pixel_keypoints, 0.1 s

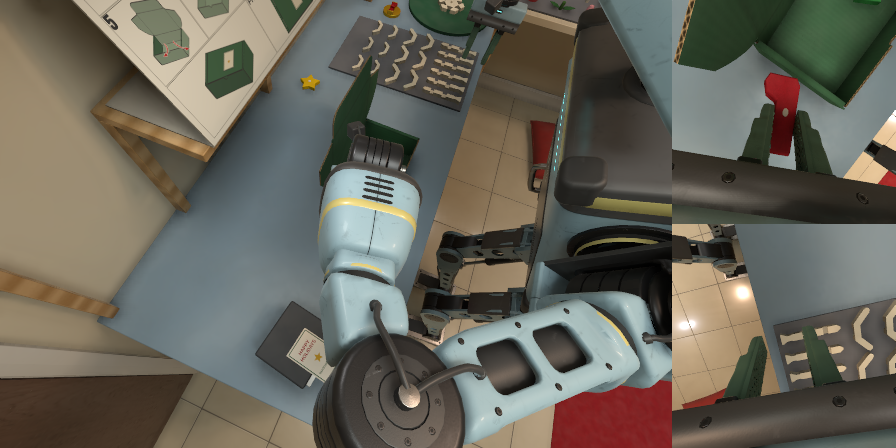R 344 -415 794, -13 57 81, -92 -38 12, 36. L 39 -57 660, -6 13 99, 100 7 5, 20. Base. Camera 726, 5 -41 -91

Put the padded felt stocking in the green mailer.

R664166500 L534411522536438516520433521 B500500500
